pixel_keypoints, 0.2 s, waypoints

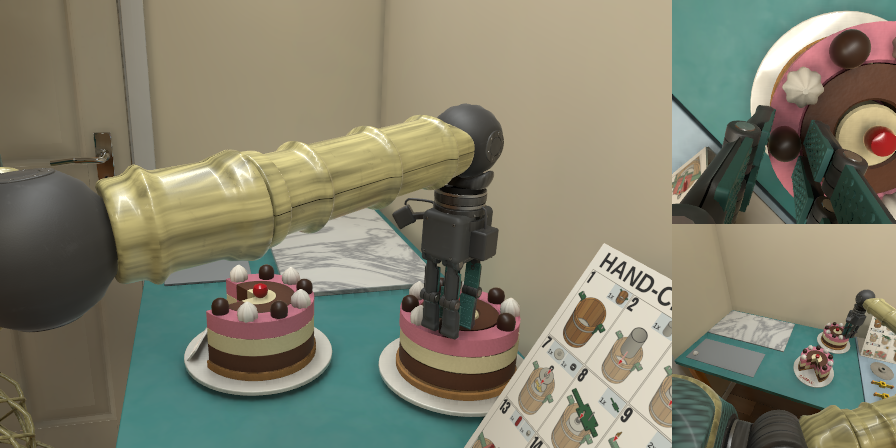R 148 119 795, -2 95 33, 68 -22 70, 26. Camera 481, 2 -95 -32

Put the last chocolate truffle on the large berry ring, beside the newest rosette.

R619494496600633494623614499
